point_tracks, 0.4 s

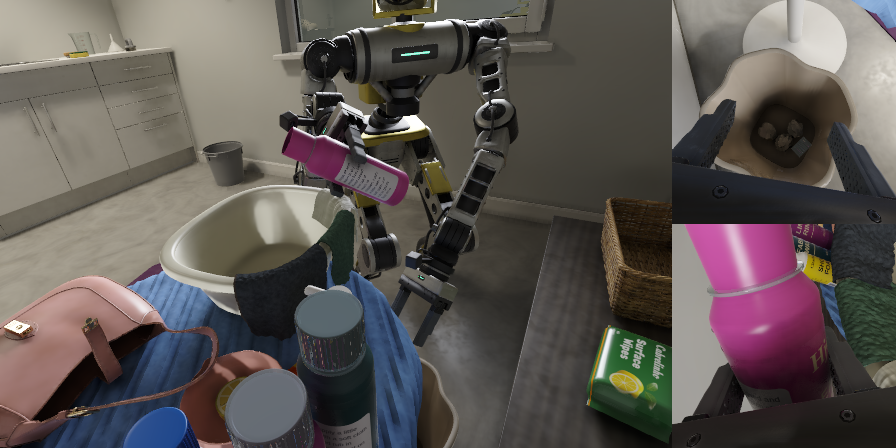R 17 -78 554, 16 69 -70, -48 68 56, 58. L 141 211 732, -44 90 3, -44 -24 87, 80. Camera 980, -8 -87 -49
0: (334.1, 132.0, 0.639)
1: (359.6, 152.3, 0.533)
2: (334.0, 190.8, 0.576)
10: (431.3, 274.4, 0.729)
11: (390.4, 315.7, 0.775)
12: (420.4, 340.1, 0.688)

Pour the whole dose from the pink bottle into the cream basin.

0: (332.5, 133.8, 0.641)
1: (356.3, 154.4, 0.535)
2: (337.8, 191.0, 0.577)
10: (443.2, 271.5, 0.721)
11: (400.7, 312.0, 0.771)
12: (431.1, 337.4, 0.684)
